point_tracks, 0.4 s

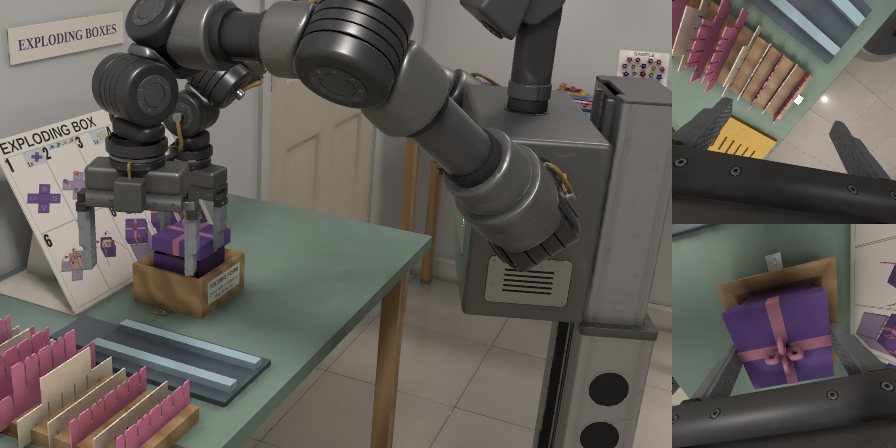R -241 16 1426, -5 93 36, -91 -19 36, 93. L -234 44 1023, -6 93 36, 100 7 -2, 110. Base. Camera 653, 5 -93 -36
0: (190.2, 163.7, 1.383)
1: (220.1, 239.2, 1.406)
2: (162.1, 225.9, 1.446)
10: (136.5, 163.7, 0.980)
11: (193.2, 263.2, 1.022)
12: (85.6, 255.6, 1.025)
base: (0.000, 0.000, 0.000)

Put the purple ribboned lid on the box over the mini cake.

0: (188.4, 166.4, 1.385)
1: (217.4, 241.8, 1.407)
2: (161.1, 228.5, 1.448)
10: (136.5, 163.8, 0.980)
11: (193.2, 263.3, 1.022)
12: (85.7, 255.7, 1.025)
base: (0.000, 0.000, 0.001)
